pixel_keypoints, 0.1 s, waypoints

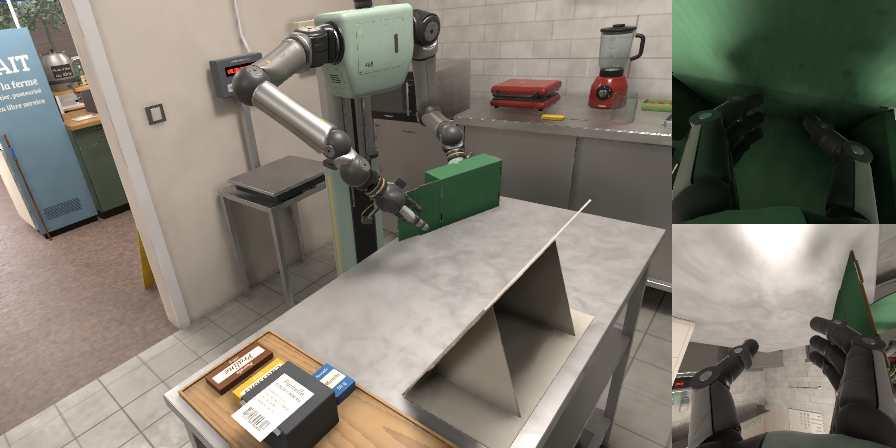R 220 -11 1213, 74 51 43, -24 -41 88, 60, tips 0 -40 145, 23 37 146, 0 38 146, -23 38 147. L 427 -74 1471, 16 96 -23, 94 -7 34, 46, tips 0 33 145, 23 -31 146, 0 -31 147, -23 -32 146. Base. Camera 1516, -11 -89 -44

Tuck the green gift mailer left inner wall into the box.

R545480522583520519570501523t500499500i500501500m500500500r500500500 L620417502638466503619469501t500499500i500500501m500499500r500500500 B500500500
